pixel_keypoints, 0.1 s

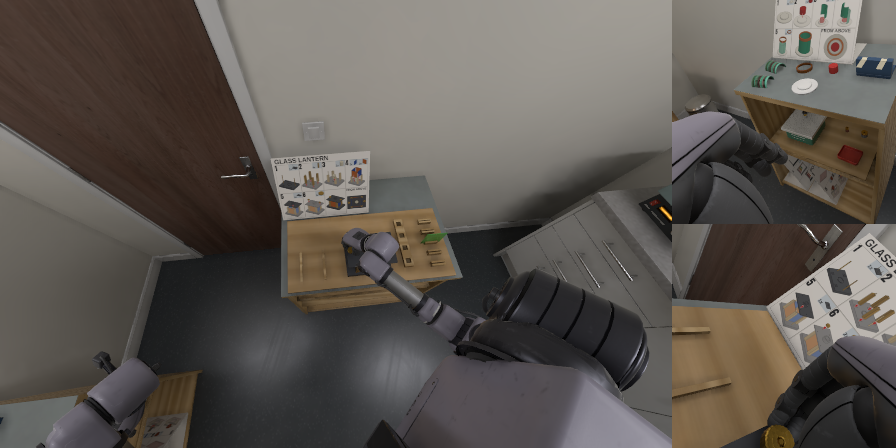R 57 100 868, 0 47 88, -68 -65 34, 17, tips 14 30 125, 22 62 126, 5 62 125, -12 43 56, -28 40 51. L -479 403 537, -25 23 94, 53 -78 33, 96, tips 15 12 123, 26 -105 124, 5 -106 125, -16 -106 122, -40 -102 103. Base. Camera 1822, 0 -47 -88

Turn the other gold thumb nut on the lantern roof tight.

R516518500516540502511534497t499500500i500501500m500501500r500499500l500499501 L263793500 B500500500
